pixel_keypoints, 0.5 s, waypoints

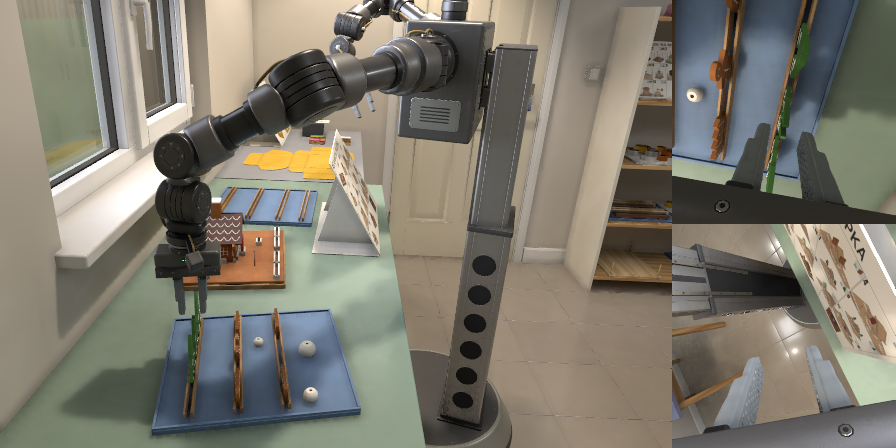R 94 -361 1656, 35 94 -3, -85 33 42, 40. L -268 153 967, -3 93 38, -98 3 -17, 27. Base. Camera 636, 3 -92 -38

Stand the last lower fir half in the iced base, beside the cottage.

R515279500 L354568518346652519371650519 B500500500
